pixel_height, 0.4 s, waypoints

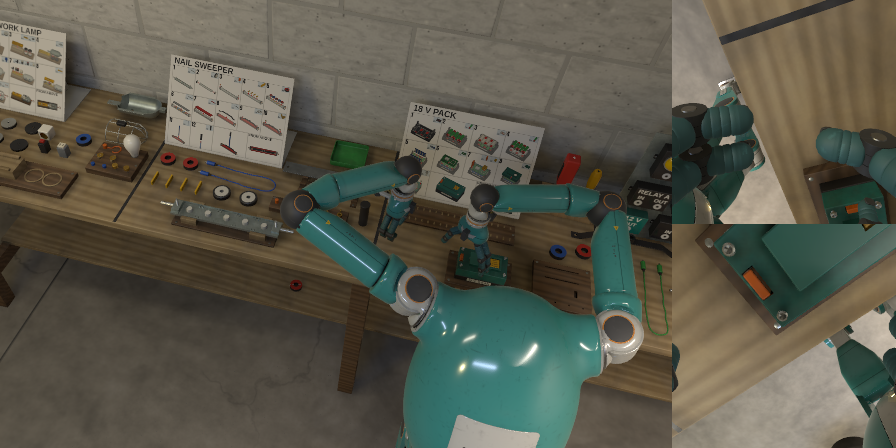R 444 1358 1062, 0 100 0, 67 0 -74, 126, tips 0 -74 146, 12 70 148, -12 70 148. L 244 1314 1105, 0 100 0, 56 0 83, 33, tips 0 26 129, 12 -24 131, -12 -24 131. Base. Camera 1485, 5 76 65, 100 -6 0

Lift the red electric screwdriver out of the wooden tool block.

R464250130504497496483t500511500i500491499m500492499 L394229172500500500501t500500500i500500500m500500500 B500500500
